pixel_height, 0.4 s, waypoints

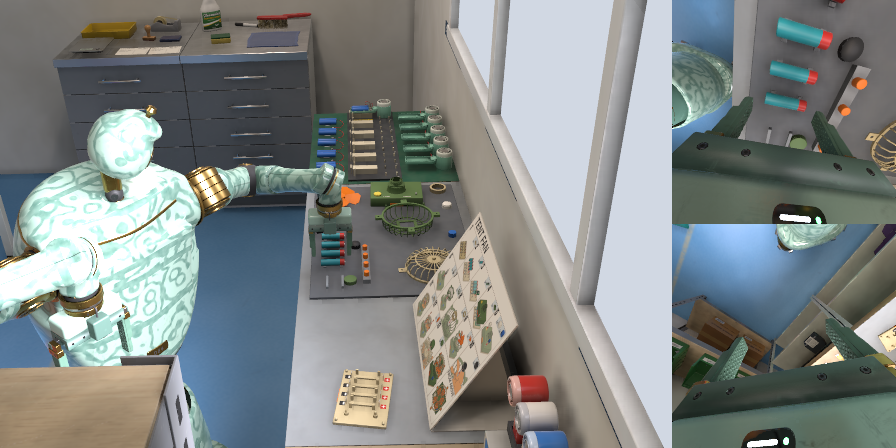R -439 836 983, 0 100 0, 63 0 78, 110. L -48 1057 1672, 0 100 1, 100 0 1, 83. Base. Camera 1113, -2 50 86, 100 3 0

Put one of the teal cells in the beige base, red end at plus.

R097361278 L332257033500501500500 B500500500
